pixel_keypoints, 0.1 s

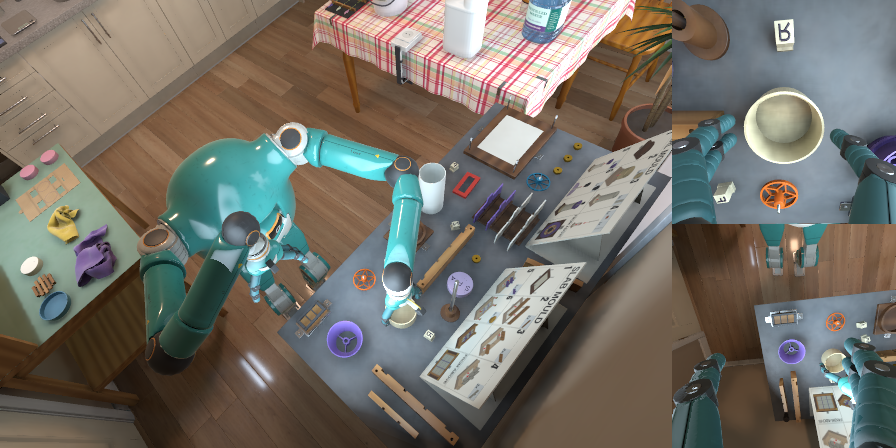R -138 127 940, 18 49 85, 72 -66 23, 126, tips 0 -75 146, 12 74 147, -12 74 147. L 189 245 1130, 18 50 85, -72 65 -23, 104, tips 0 60 145, 12 -61 147, -12 -61 147. Base. Camera 1173, -18 -49 -85

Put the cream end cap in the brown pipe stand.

R425545500 L562605511550646511576605509t500499500i500504500m500504500
